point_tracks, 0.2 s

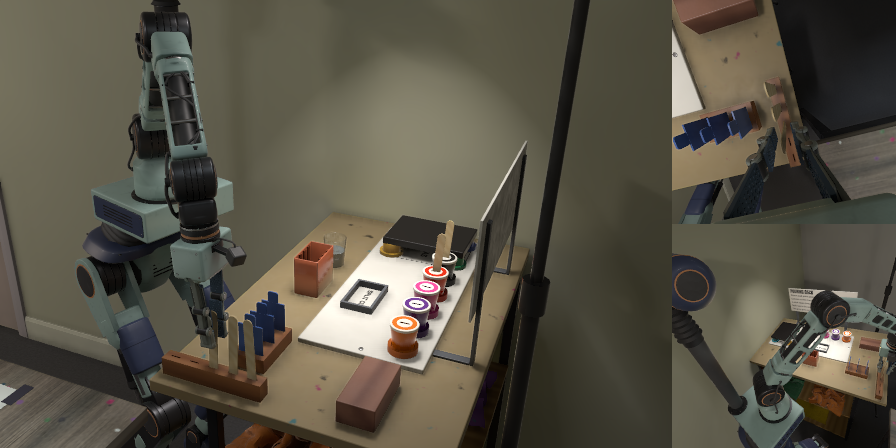R -214 187 1182, 4 92 39, -39 37 -84, 26. Base. Camera 775, 2 -91 -41
0: (204.3, 268.6, 1.135)
1: (219.3, 323.6, 1.201)
2: (205.1, 336.9, 1.162)
base: (0.000, 0.000, 0.000)

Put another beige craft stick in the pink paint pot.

0: (204.1, 268.6, 1.135)
1: (215.3, 327.2, 1.190)
2: (209.1, 333.0, 1.173)
